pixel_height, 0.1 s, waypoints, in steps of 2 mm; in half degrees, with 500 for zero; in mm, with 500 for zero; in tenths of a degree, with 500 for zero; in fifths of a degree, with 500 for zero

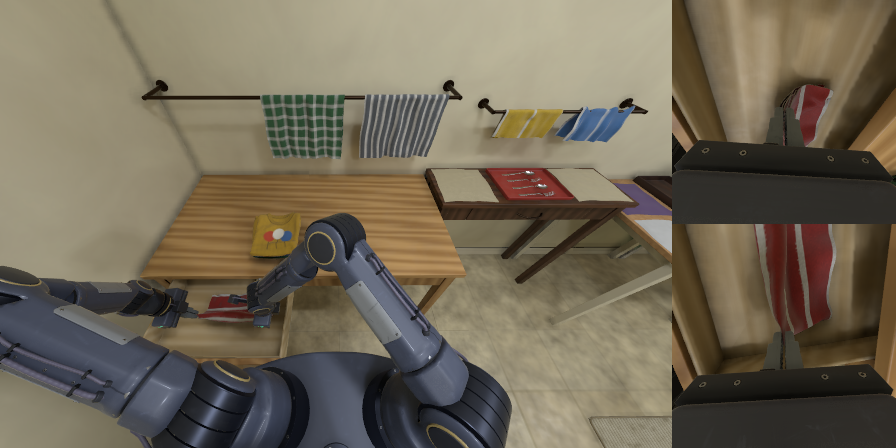R -237 794 277, -17 98 14, 2 -13 99, 3. L -495 794 276, 21 97 13, -3 -13 99, 2. Base. Head 0 49. Camera 1597, 0 75 66, 100 0 0

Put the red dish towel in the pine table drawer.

R267323389500500500497 L192324388499500500499 B499500500 E499500
